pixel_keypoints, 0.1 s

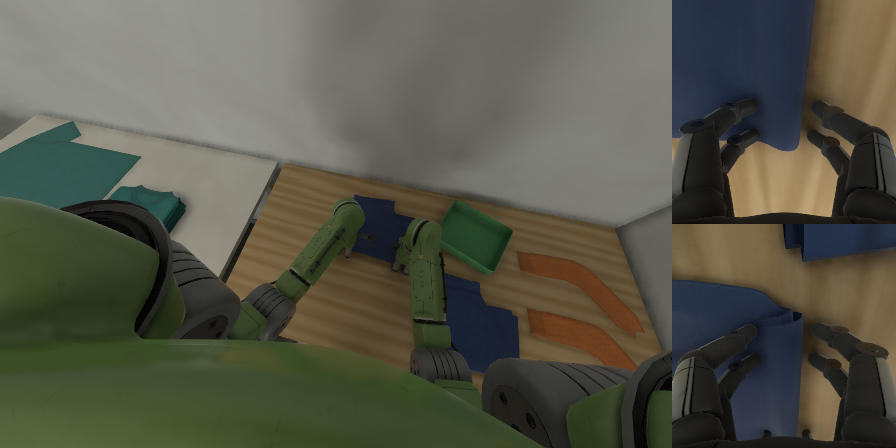R 233 127 813, 2 39 92, -30 88 -37, 54, tips 18 -35 146, 18 35 147, -18 35 146, -18 -35 147. L 39 73 842, 2 39 92, -30 88 -36, 54, tips 19 35 146, 18 -35 147, -18 -35 146, -18 35 147. Base. Camera 792, 0 -48 -88

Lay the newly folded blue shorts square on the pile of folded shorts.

R572537503565538500561563505t500505500i500495500m500495500r500505500 L510511503507539504512516500t500495500i500505500m500505500r500495500 B500500500
